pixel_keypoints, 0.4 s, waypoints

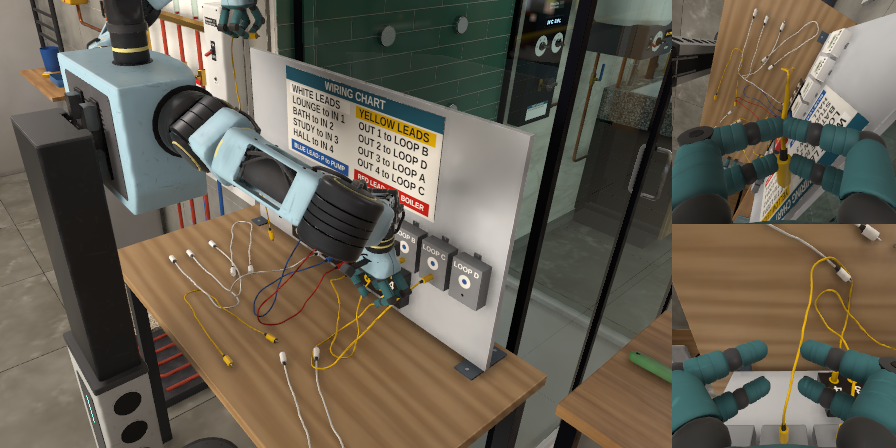R 86 157 1120, 2 86 51, -62 -38 68, 24, tips 19 -20 110, 19 20 109, -19 20 109, -19 -20 109. L -226 -443 1328, 3 88 47, 45 -43 78, 0, tips 19 4 107, 19 -5 108, -19 -11 107, -19 11 107. Base. Camera 884, 1 -87 -49

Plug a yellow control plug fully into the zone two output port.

R541540500549621498532604502t500500499i500500500m500500500r500500500 L400150499408227499404229499t500488490i500518483m500518485r500482484 B500500500
